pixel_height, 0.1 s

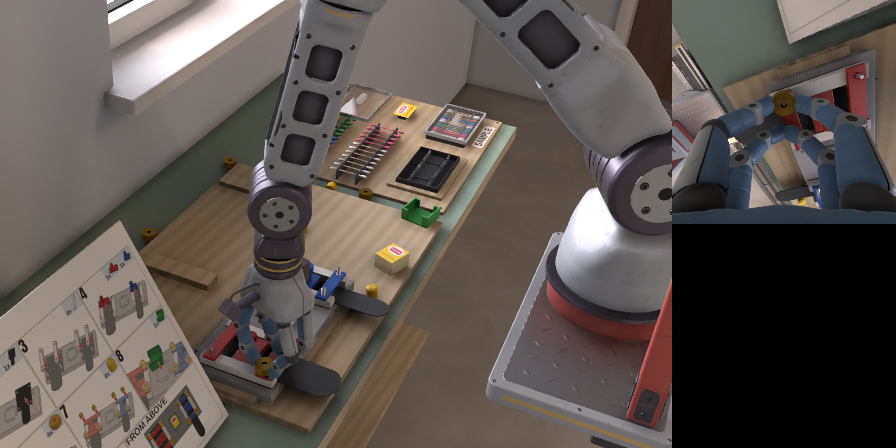R -29 832 911, 0 100 0, -74 0 67, 17, tips 18 -16 145, 18 17 146, -18 5 145, -18 -5 145. Camera 899, 4 56 83, 100 -6 0

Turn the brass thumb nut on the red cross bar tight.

R275357067500519500485t500528485i500459475m500463472r500538471
